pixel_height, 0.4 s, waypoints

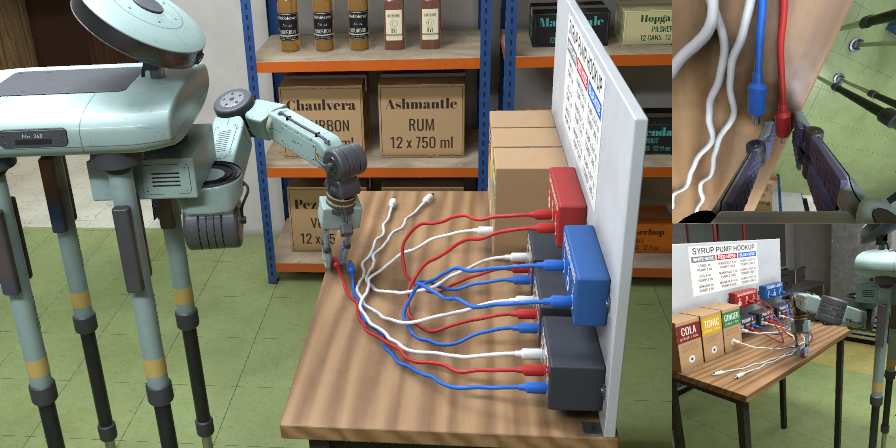R -50 865 1678, -14 97 19, -98 -10 -20, 22. Base. Camera 889, -2 42 91, 100 5 0

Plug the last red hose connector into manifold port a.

R335259023500500500500 B501500500
